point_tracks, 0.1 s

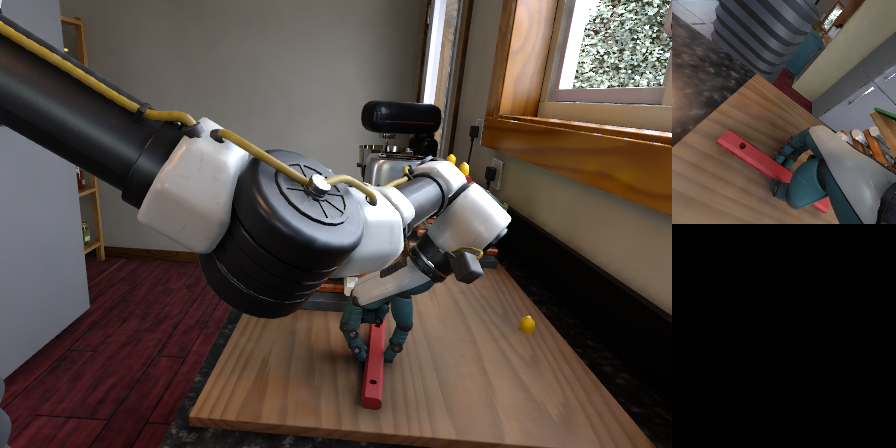R 53 175 612, -8 95 29, -99 -11 10, 21, tips 15 27 125, 24 63 126, 6 63 126, -10 40 66, -21 39 60. Base. Camera 366, 6 -96 -28
0: (382.8, 269.3, 0.577)
1: (387.8, 351.7, 0.610)
2: (358.4, 347.5, 0.614)
3: (0.015, 0.027, 0.125)
4: (0.024, 0.063, 0.126)
5: (0.006, 0.063, 0.126)
6: (-0.010, 0.040, 0.066)
7: (-0.021, 0.039, 0.060)
base: (0.000, 0.000, 0.000)

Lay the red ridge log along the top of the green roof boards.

0: (382.9, 269.7, 0.578)
1: (381.5, 351.2, 0.611)
2: (364.4, 348.7, 0.613)
3: (0.017, 0.052, 0.116)
4: (0.022, 0.053, 0.122)
5: (0.005, 0.051, 0.121)
6: (-0.010, 0.040, 0.064)
7: (-0.021, 0.039, 0.057)
